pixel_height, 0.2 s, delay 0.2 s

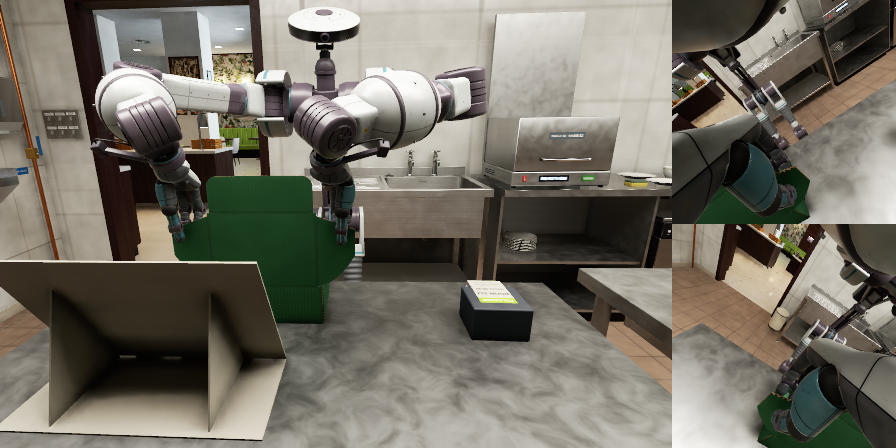R -337 227 777, 0 100 -1, 5 1 100, 21, tips 22 37 153, 30 80 154, 5 77 154. L 9 232 757, 0 100 0, -5 0 -100, 18, tips 22 -38 153, 30 -75 155, 6 -78 154. Base. Camera 453, 0 27 96, 100 1 0

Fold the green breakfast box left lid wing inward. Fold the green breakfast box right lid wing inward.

R183231223500500500490t500505500i500496500m500492500 L341233218500500500487t499494500i500509499m500506500 B500500500
